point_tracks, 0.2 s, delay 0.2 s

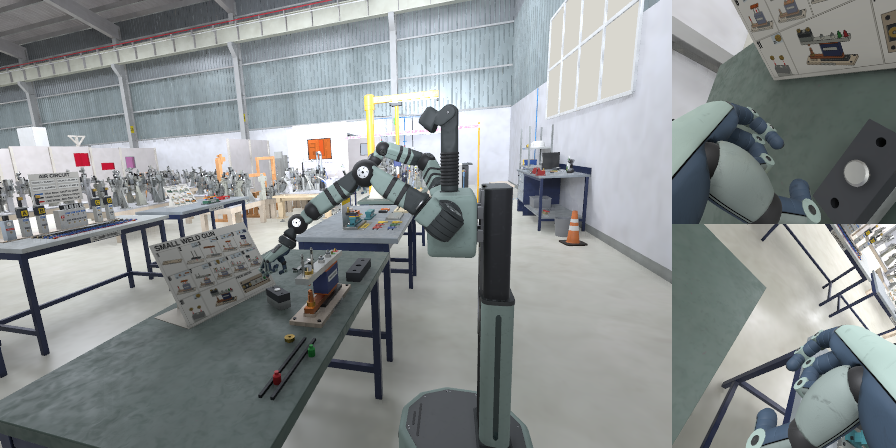R 113 -151 1818, 6 98 19, -87 -5 49, 26, tips 13 13 91, 13 66 91, 5 37 62, -8 34 55. L -216 184 1228, 6 98 19, 89 -13 43, 20, tips 14 -16 91, 14 -62 91, 6 -36 62, -8 -34 56. Base. Camera 518, -6 -98 -19
0: (355.6, 170.5, 1.795)
1: (360.7, 193.9, 1.807)
2: (352.7, 193.8, 1.829)
3: (0.013, 0.013, 0.091)
4: (0.013, 0.066, 0.091)
5: (0.005, 0.037, 0.062)
6: (-0.008, 0.034, 0.055)
10: (270.4, 242.2, 1.205)
11: (279.0, 274.3, 1.236)
12: (267.9, 276.6, 1.219)
13: (0.014, -0.016, 0.091)
14: (0.014, -0.062, 0.091)
15: (0.006, -0.036, 0.062)
16: (-0.008, -0.034, 0.056)
base: (0.000, 0.000, 0.000)

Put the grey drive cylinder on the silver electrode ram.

3: (0.013, 0.012, 0.091)
6: (-0.008, 0.034, 0.056)
10: (271.8, 246.6, 1.236)
11: (279.8, 277.5, 1.271)
12: (269.5, 280.2, 1.248)
13: (0.014, -0.016, 0.090)
15: (0.006, -0.036, 0.063)
